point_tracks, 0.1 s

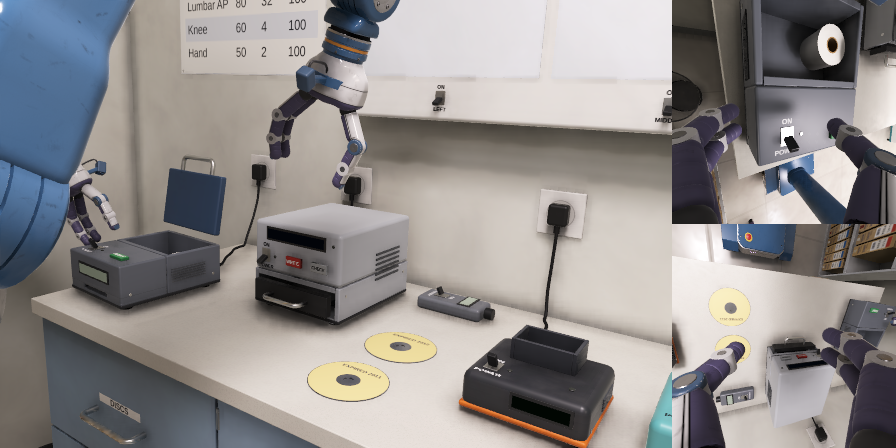R -36 -86 813, -31 88 37, -83 -44 34, 81, tips 0 -51 146, 12 48 147, -12 48 147. L -473 13 1188, 47 88 12, 67 -27 -69, 92, tips 0 55 146, 12 -54 146, -12 -54 147. Camera 409, 3 -98 -22
0: (335.5, 76.1, 0.768)
1: (339.3, 175.7, 0.795)
2: (279.3, 146.1, 0.830)
3: (0.000, -0.051, 0.146)
4: (0.012, 0.048, 0.147)
5: (-0.012, 0.048, 0.147)
10: (69.0, 176.4, 1.174)
11: (111.5, 221.8, 1.149)
12: (89.3, 236.3, 1.227)
13: (0.000, 0.055, 0.146)
14: (0.012, -0.054, 0.146)
15: (-0.012, -0.054, 0.147)

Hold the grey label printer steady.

0: (326.9, 95.3, 0.790)
1: (326.2, 191.6, 0.825)
2: (265.1, 153.9, 0.855)
3: (0.000, -0.054, 0.145)
4: (0.012, 0.053, 0.147)
5: (-0.012, 0.053, 0.147)
10: (64.7, 186.2, 1.166)
11: (109.9, 230.6, 1.145)
12: (83.7, 247.0, 1.216)
13: (0.000, 0.055, 0.145)
14: (0.012, -0.055, 0.147)
15: (-0.012, -0.054, 0.146)
